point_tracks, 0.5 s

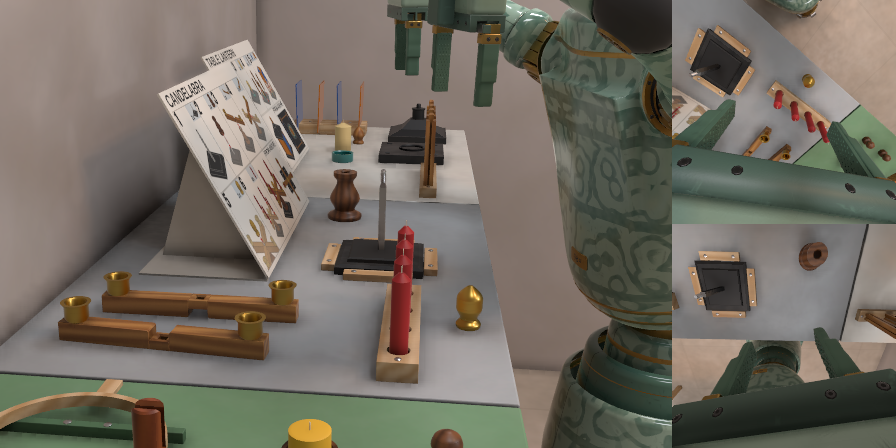R 115 -258 1363, -1 96 29, -14 -29 95, 68. L 155 -168 1041, -3 95 30, 32 30 -90, 108. Base. Camera 432, 1 -96 -29
0: (408.1, -12.6, 1.328)
1: (411.8, 67.2, 1.321)
2: (399.7, 61.2, 1.404)
10: (467.5, -12.4, 1.005)
11: (484.1, 96.1, 0.984)
12: (437.6, 80.4, 1.099)
base: (0.000, 0.000, 0.000)

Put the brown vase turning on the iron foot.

0: (364.9, 37.9, 1.403)
1: (367.6, 113.7, 1.396)
2: (358.6, 105.4, 1.479)
10: (398.3, 30.3, 0.976)
11: (407.0, 137.5, 1.000)
12: (353.6, 123.2, 1.028)
